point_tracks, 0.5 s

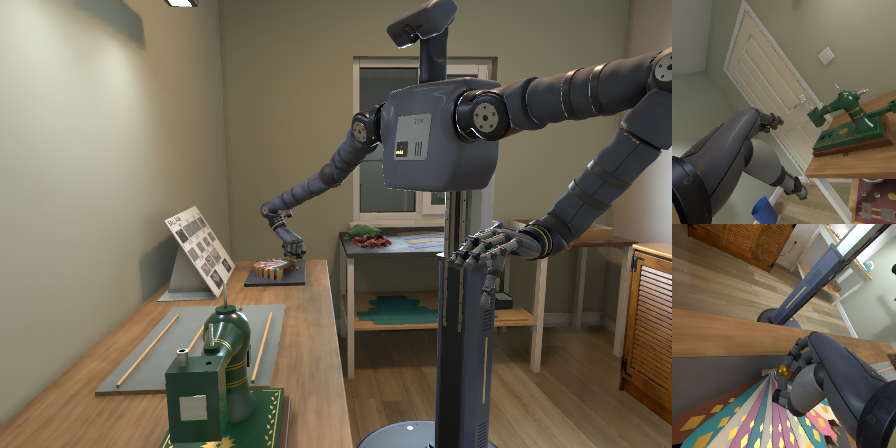R -167 143 1707, 1 99 16, 85 7 -52, 7, tips 17 31 106, 18 62 108, 7 44 64, -10 42 58, -22 41 52. L 224 96 709, -59 75 -28, 58 64 49, 96, tips 15 12 123, 21 -106 124, 4 -106 125, -13 -107 122, -28 -104 102. Base. Camera 459, -1 -99 -16
0: (292.2, 229.1, 1.688)
1: (290.3, 258.4, 1.714)
2: (295.8, 259.2, 1.700)
3: (0.017, 0.031, 0.106)
4: (0.018, 0.062, 0.108)
5: (0.007, 0.044, 0.064)
6: (-0.010, 0.042, 0.058)
7: (-0.022, 0.041, 0.052)
10: (505.6, 226.1, 0.742)
11: (485.0, 300.4, 0.737)
12: (454.8, 259.9, 0.680)
13: (0.015, 0.012, 0.123)
14: (0.021, -0.106, 0.124)
15: (0.004, -0.106, 0.125)
16: (-0.013, -0.107, 0.122)
17: (-0.028, -0.104, 0.102)
base: (0.000, 0.000, 0.000)

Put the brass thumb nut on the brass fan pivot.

0: (292.2, 230.1, 1.689)
1: (291.1, 259.4, 1.713)
2: (294.9, 260.0, 1.701)
3: (0.016, 0.034, 0.105)
4: (0.019, 0.055, 0.106)
5: (0.007, 0.045, 0.064)
6: (-0.010, 0.043, 0.058)
7: (-0.021, 0.041, 0.052)
10: (505.5, 226.2, 0.742)
11: (484.9, 300.5, 0.737)
12: (454.8, 259.9, 0.680)
